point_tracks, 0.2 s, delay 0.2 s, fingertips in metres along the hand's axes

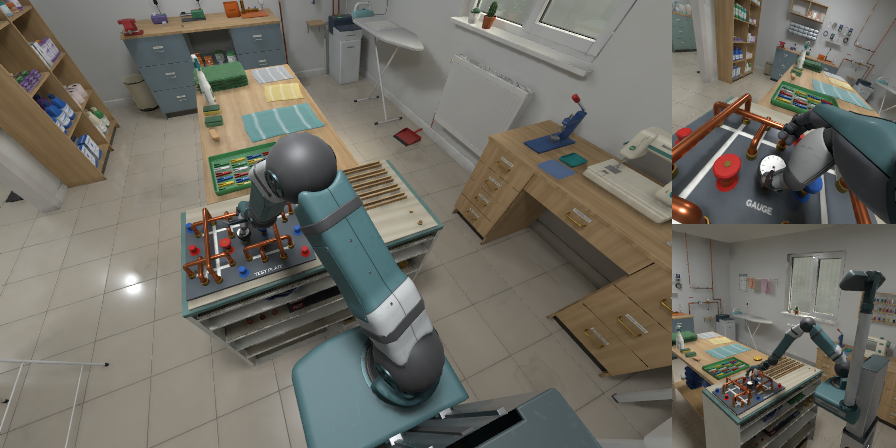R -326 4 869, -43 59 68, -26 -81 53, 55, tips 15 11 125, 24 82 126, 6 82 125. Base. Head -21 51. Camera 792, 0 -62 -78
0: (246.9, 201.7, 0.787)
1: (240.7, 233.3, 0.849)
2: (239.4, 215.6, 0.889)
3 thumb: (0.015, 0.011, 0.125)
4 index: (0.024, 0.082, 0.126)
5 middle: (0.006, 0.082, 0.125)
base: (0.000, 0.000, 0.000)
head: (-0.360, 0.896)

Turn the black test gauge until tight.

0: (229.3, 199.8, 0.787)
1: (238.5, 225.9, 0.876)
2: (232.9, 217.9, 0.891)
3 thumb: (0.015, 0.030, 0.125)
4 index: (0.024, 0.064, 0.126)
5 middle: (0.006, 0.065, 0.125)
